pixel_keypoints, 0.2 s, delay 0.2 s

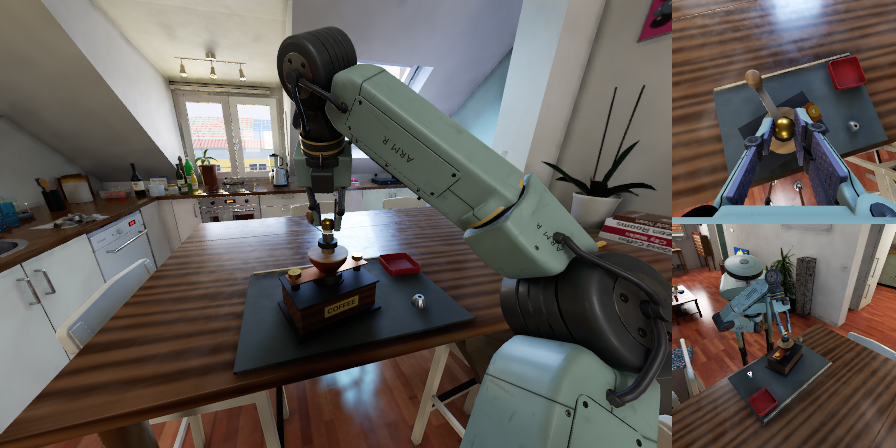R -17 -13 438, 2 67 75, 100 1 -3, 25. Base. Head 13 19. Camera 352, 0 -95 -32

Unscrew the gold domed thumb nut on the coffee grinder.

R493409501482489495500487506 B500500500
